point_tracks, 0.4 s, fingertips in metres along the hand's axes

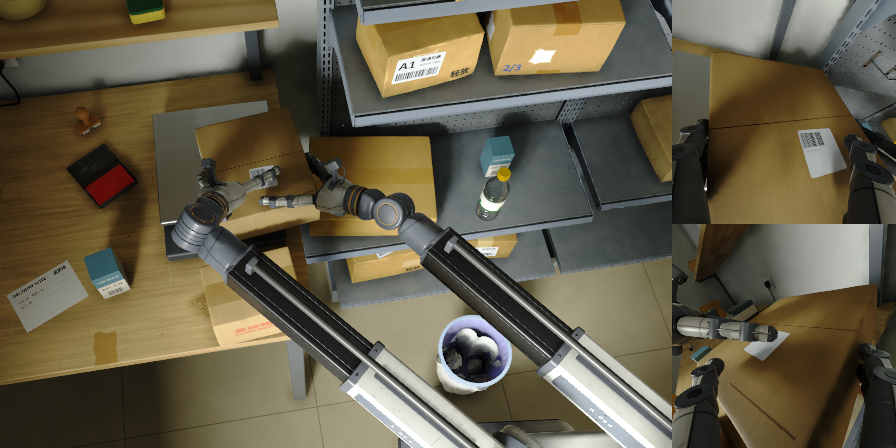R -100 -87 1498, -87 -26 43, 49 -56 67, 126, tips 0 -75 145, 12 84 142, -12 85 141. L -195 -98 1491, 21 -42 88, 95 -10 -28, 126, tips 0 75 145, 12 -82 143, -12 -83 142. Camera 1680, 2 -44 -90
0: (336.8, 194.5, 1.447)
1: (266.3, 199.6, 1.450)
2: (304.7, 162.7, 1.547)
3 thumb: (0.000, -0.075, 0.145)
4 index: (0.012, 0.084, 0.142)
5 middle: (-0.012, 0.085, 0.141)
10: (218.8, 198.3, 1.386)
11: (272.9, 170.9, 1.471)
12: (207.2, 179.3, 1.512)
13 thumb: (0.000, 0.075, 0.145)
14 index: (0.012, -0.082, 0.143)
15 middle: (-0.012, -0.083, 0.142)

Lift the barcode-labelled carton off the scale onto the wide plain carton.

0: (336.5, 189.3, 1.424)
1: (265.4, 195.3, 1.426)
2: (301.8, 158.3, 1.522)
3 thumb: (0.000, -0.075, 0.146)
4 index: (0.012, 0.057, 0.152)
5 middle: (-0.012, 0.055, 0.152)
10: (218.5, 191.9, 1.365)
11: (273.2, 164.9, 1.450)
12: (208.9, 172.4, 1.491)
14 index: (0.012, -0.057, 0.152)
15 middle: (-0.012, -0.056, 0.151)
